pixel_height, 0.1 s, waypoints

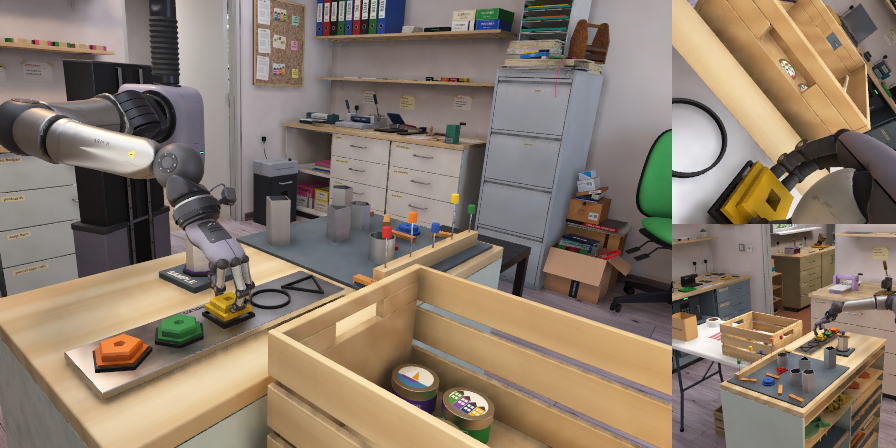R -138 299 609, 1 100 0, 74 -1 -67, 32, tips 13 16 104, 20 60 105, 5 60 105, -8 35 47. Base. Camera 340, 1 28 96, 100 -5 0

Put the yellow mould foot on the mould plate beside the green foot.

R228300036500501499486t502521495i499489497m500491497r500499501 B500500500
